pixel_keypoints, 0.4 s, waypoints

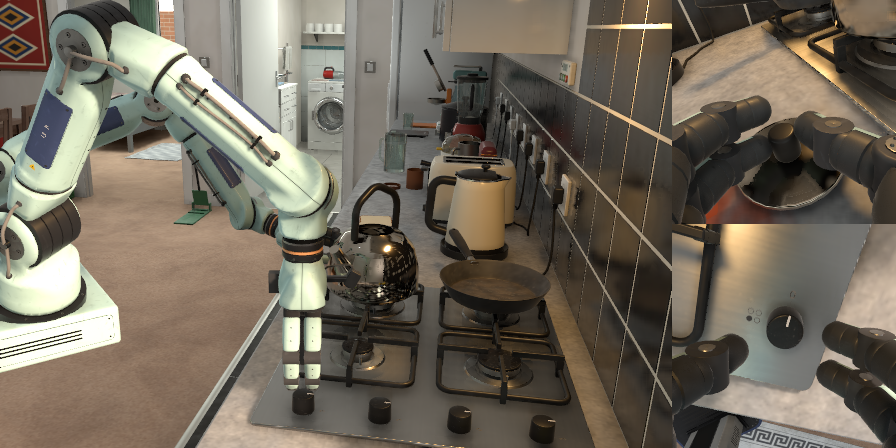R -51 216 972, -2 95 30, 3 30 -95, 50, tips 0 -37 177, 15 36 178, -15 35 178. L 12 77 1575, 88 38 -30, -45 43 -78, 15, tips 0 18 177, 15 -18 178, -15 -20 178. Camera 1490, 2 -95 -30

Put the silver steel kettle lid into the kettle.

Rt500500500i500500500m500500500 L462517500502549502506541498t500501499i500506500m500499500
